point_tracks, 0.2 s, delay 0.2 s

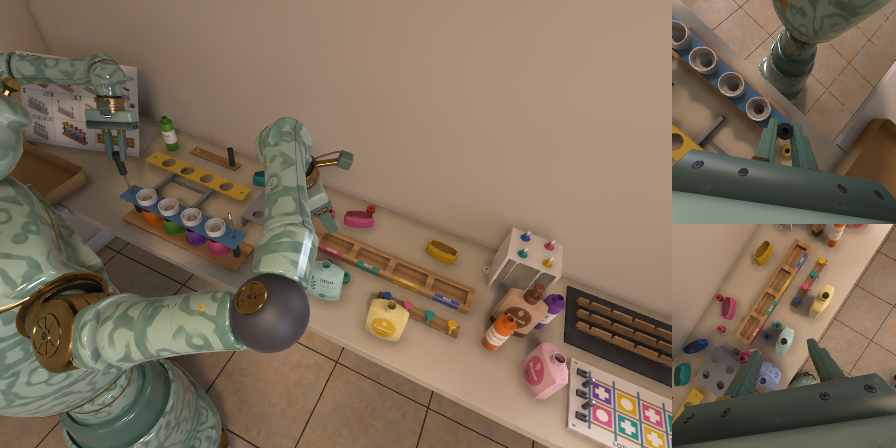R -21 -19 782, 31 53 79, 33 72 -61, 63. L -590 -183 1018, -7 93 35, -99 -2 -14, 19. Base. Camera 902, 8 -67 -74
0: (303.0, 177.8, 0.687)
1: (318.9, 200.2, 0.807)
2: (331.7, 228.3, 0.756)
10: (110.1, 109.0, 0.976)
11: (108.8, 154.9, 1.015)
12: (124.2, 155.5, 1.021)
base: (0.000, 0.000, 0.000)

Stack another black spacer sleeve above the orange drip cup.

0: (303.4, 177.9, 0.687)
1: (319.2, 200.4, 0.808)
2: (332.0, 228.5, 0.757)
10: (109.2, 112.2, 0.982)
11: (110.5, 157.9, 1.023)
12: (123.3, 158.1, 1.027)
